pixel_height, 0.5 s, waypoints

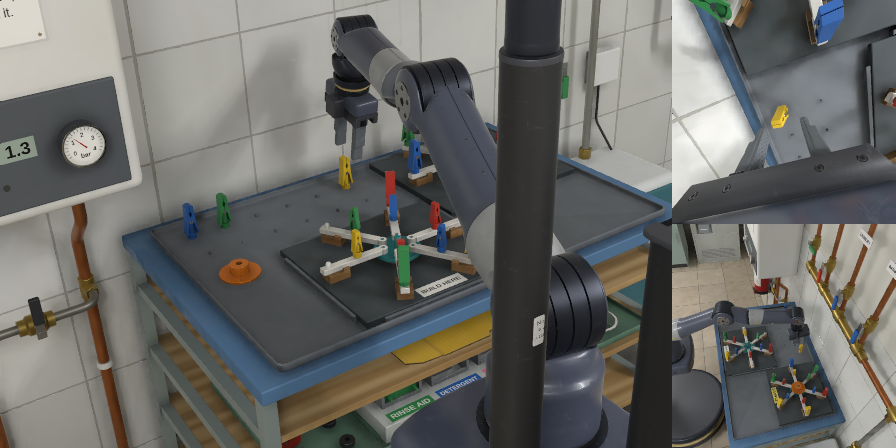R -16 672 1570, -10 98 16, 51 19 -84, 47. Base. Camera 772, -3 47 88, 100 6 0

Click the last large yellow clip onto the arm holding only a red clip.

R346167051500499500500 B500500500
